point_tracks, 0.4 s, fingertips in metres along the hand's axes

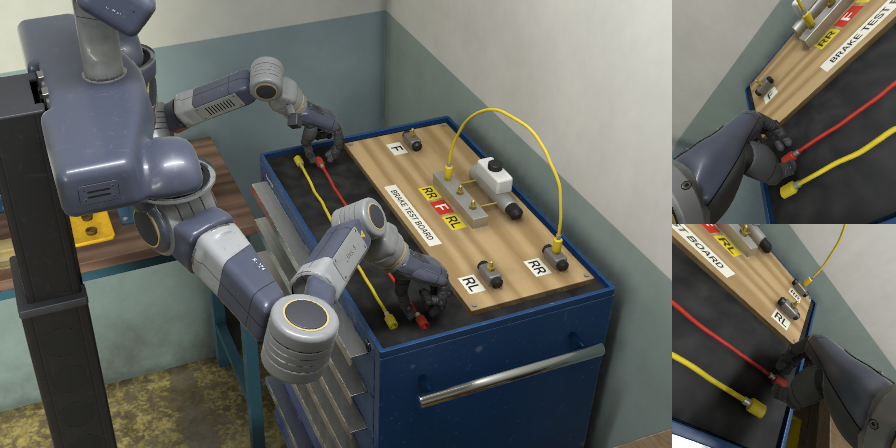R 146 147 1676, 5 87 49, 93 -22 29, 22, tips 15 29 124, 24 65 125, 6 65 125, -10 41 66, -22 39 59. L -31 -145 2086, -3 75 66, -95 19 -26, 21, tips 15 -28 125, 23 -65 125, 6 -65 125, -10 -40 66, -21 -39 59. Base. Camera 1124, -1 -81 -58
0: (419.6, 248.8, 1.617)
1: (408.8, 311.5, 1.670)
2: (430.7, 305.6, 1.682)
3 thumb: (0.015, 0.029, 0.124)
4 index: (0.024, 0.065, 0.125)
5 middle: (0.006, 0.065, 0.125)
6 ring: (-0.010, 0.041, 0.066)
7 little: (-0.022, 0.039, 0.059)
10: (321.6, 109.1, 2.006)
11: (311.3, 157.1, 2.081)
12: (329.7, 153.7, 2.091)
13 thumb: (0.015, -0.028, 0.125)
14 index: (0.023, -0.065, 0.125)
15 middle: (0.006, -0.065, 0.125)
16 ring: (-0.010, -0.040, 0.066)
17 little: (-0.021, -0.039, 0.059)
base: (0.000, 0.000, 0.000)

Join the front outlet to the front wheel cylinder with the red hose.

0: (418.5, 256.4, 1.626)
1: (408.0, 318.4, 1.679)
2: (429.7, 312.5, 1.691)
4 index: (0.024, 0.064, 0.125)
5 middle: (0.006, 0.066, 0.125)
7 little: (-0.021, 0.039, 0.059)
10: (321.7, 116.6, 2.015)
11: (311.5, 164.1, 2.089)
12: (329.8, 160.7, 2.100)
13 thumb: (0.015, -0.029, 0.125)
17 little: (-0.021, -0.039, 0.060)
